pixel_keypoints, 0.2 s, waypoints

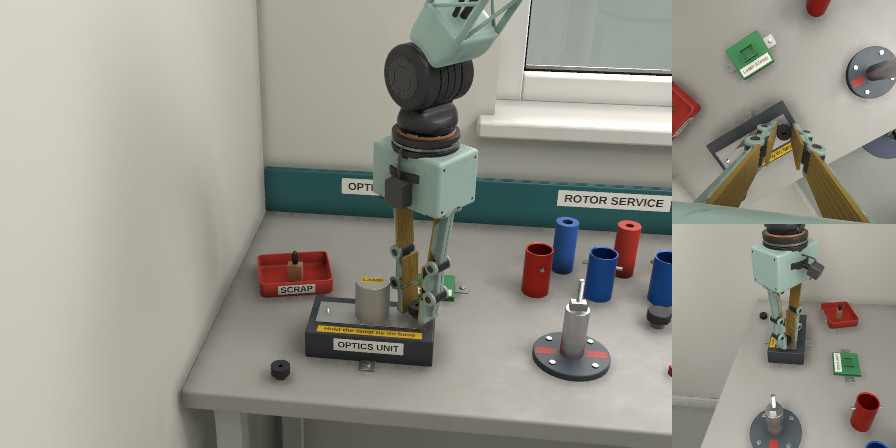R 118 110 1246, 0 89 45, 69 33 -65, 27. Base. Camera 745, 0 -89 -46

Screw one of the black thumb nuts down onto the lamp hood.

R584501500574602501587622499 B500500500
